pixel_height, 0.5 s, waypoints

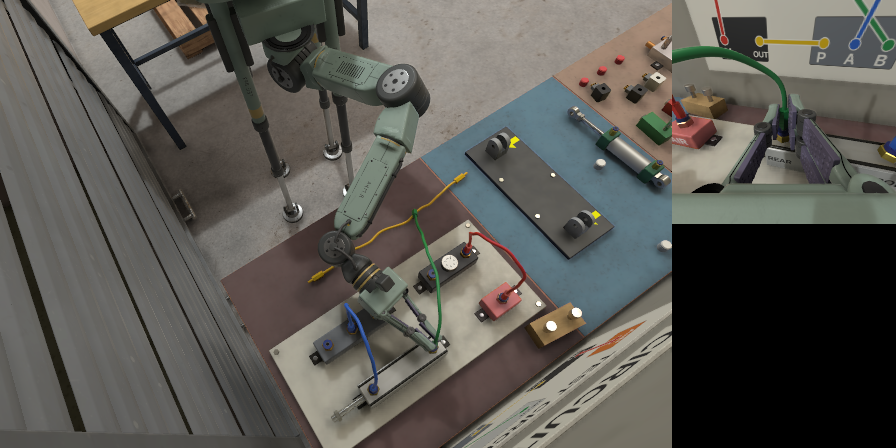R 99 855 171, 70 14 -70, -71 -1 -70, 10. Base. Camera 960, -8 90 44, 100 9 0

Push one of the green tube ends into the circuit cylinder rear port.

R428340083504500504490 B500500500
